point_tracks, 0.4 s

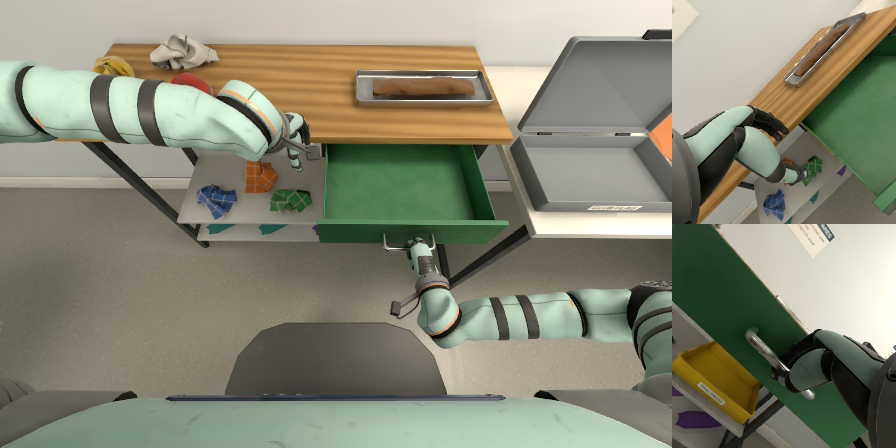R 180 61 643, -1 -11 99, -1 -99 -11, 0, tips 14 36 102, 18 44 104, 3 40 104. L -67 -138 510, 11 40 91, -12 91 -39, 50, tips 13 -8 104, 18 -71 105, 3 -70 105. Base. Head 0 55. Camera 1354, 0 -47 -88
0: (425.9, 260.6, 0.524)
1: (408.4, 252.0, 0.644)
2: (408.6, 244.0, 0.642)
3: (0.014, 0.036, 0.102)
4: (0.018, 0.044, 0.104)
5: (0.003, 0.040, 0.104)
10: (282.1, 101.5, 0.401)
11: (297.4, 167.1, 0.496)
12: (303.5, 138.0, 0.524)
13: (0.013, -0.008, 0.104)
14: (0.018, -0.071, 0.105)
15: (0.003, -0.070, 0.105)
base: (0.000, 0.000, 0.000)
head: (-0.002, 0.960)

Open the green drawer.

0: (427.8, 260.9, 0.520)
1: (410.0, 252.0, 0.640)
2: (410.2, 244.0, 0.638)
3: (0.014, 0.035, 0.103)
4: (0.019, 0.045, 0.104)
5: (0.003, 0.041, 0.104)
10: (282.3, 101.5, 0.400)
11: (297.4, 167.2, 0.496)
12: (303.5, 138.0, 0.523)
head: (-0.004, 0.960)
